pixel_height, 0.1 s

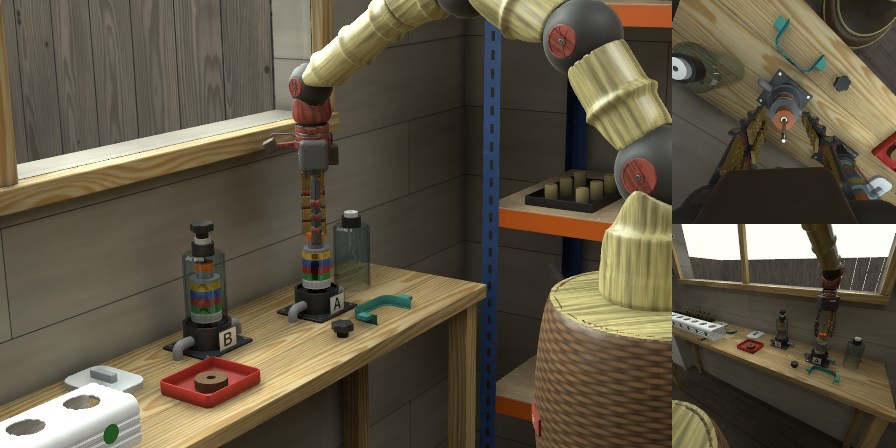R -51 531 2013, 0 100 1, 8 1 -100, 58. Base. Camera 695, -1 25 97, 100 2 0

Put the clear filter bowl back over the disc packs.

R315216187500484500500 B500500500
